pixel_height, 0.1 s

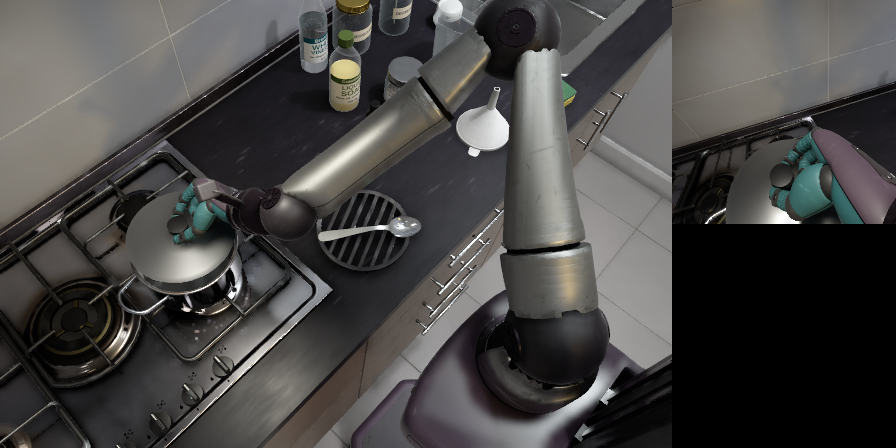R -245 767 451, -69 68 -25, -29 5 96, 12, tips 15 28 124, 15 63 125, 7 45 63, -10 42 56, -22 42 51. Camera 935, 1 86 51, 100 -1 0

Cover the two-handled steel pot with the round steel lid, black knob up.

R177234159499500502488t502516496i502486495m500500500r500500500l500500500
